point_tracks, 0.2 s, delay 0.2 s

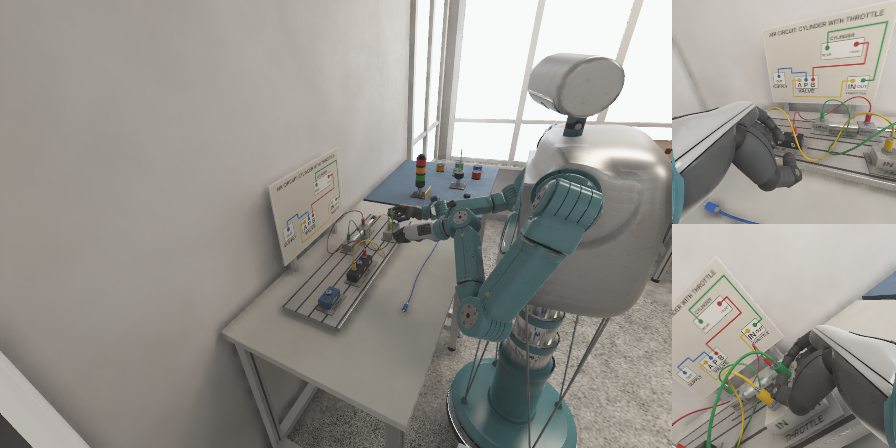R 231 -23 1313, -83 44 -35, -53 -39 75, 2, tips 17 35 105, 19 57 108, 7 45 63. L 235 56 1058, -17 40 90, 99 3 17, 13, tips 18 -27 107, 18 -66 108, 6 -44 74. Base. Camera 1589, -9 -87 -49
0: (411.0, 205.5, 1.355)
1: (391.6, 218.5, 1.305)
2: (388.2, 216.6, 1.321)
3: (0.017, 0.035, 0.105)
4: (0.019, 0.057, 0.108)
5: (0.007, 0.045, 0.063)
10: (418.8, 225.8, 0.950)
11: (408.9, 239.6, 1.061)
12: (399.7, 239.4, 1.055)
13: (0.018, -0.027, 0.107)
14: (0.018, -0.066, 0.108)
15: (0.006, -0.044, 0.074)
base: (0.000, 0.000, 0.000)

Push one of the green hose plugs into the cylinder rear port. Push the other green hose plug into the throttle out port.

0: (411.0, 207.5, 1.359)
1: (391.5, 220.4, 1.310)
2: (388.4, 218.6, 1.325)
3: (0.018, 0.041, 0.103)
4: (0.020, 0.051, 0.105)
10: (418.8, 225.8, 0.950)
11: (408.9, 239.6, 1.061)
12: (399.7, 239.5, 1.055)
13: (0.018, -0.027, 0.106)
14: (0.017, -0.066, 0.108)
